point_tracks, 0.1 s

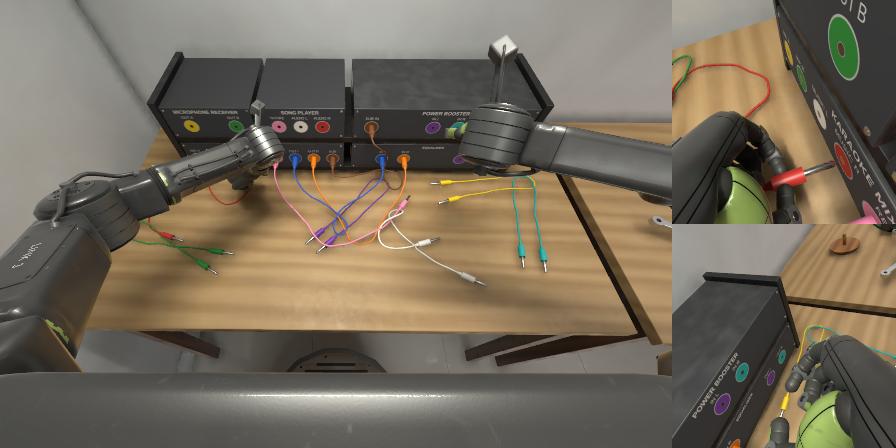R 243 -172 542, -23 -25 94, 97 -5 23, 14, tips 17 27 106, 17 68 108, 6 44 74, -10 40 66, -22 39 59. L -217 -129 766, 15 13 98, 98 -11 -13, 1, tips 18 -35 106, 19 -56 108, 6 -46 62, -10 -44 55, -22 -42 50. Base. Head 0 58. Camera 640, 0 -52 -85
0: (515.2, 128.7, 0.429)
1: (455.1, 132.3, 0.538)
2: (470.7, 132.7, 0.546)
3: (0.017, 0.027, 0.106)
4: (0.017, 0.068, 0.108)
5: (0.006, 0.044, 0.074)
6: (-0.010, 0.040, 0.066)
7: (-0.022, 0.039, 0.059)
10: (231.9, 159.6, 0.648)
11: (258.1, 174.4, 0.765)
12: (250.6, 175.5, 0.768)
13: (0.018, -0.035, 0.106)
14: (0.019, -0.056, 0.108)
15: (0.006, -0.046, 0.062)
16: (-0.010, -0.044, 0.055)
17: (-0.022, -0.042, 0.050)
base: (0.000, 0.000, 0.000)
head: (0.002, 1.017)

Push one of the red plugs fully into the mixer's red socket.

0: (515.2, 128.7, 0.429)
1: (455.1, 132.3, 0.538)
2: (470.8, 132.7, 0.546)
3: (0.017, 0.026, 0.106)
7: (-0.022, 0.040, 0.058)
10: (232.0, 158.0, 0.650)
11: (258.0, 173.0, 0.766)
12: (250.8, 174.1, 0.769)
13: (0.019, -0.050, 0.098)
14: (0.022, -0.041, 0.099)
15: (0.006, -0.046, 0.063)
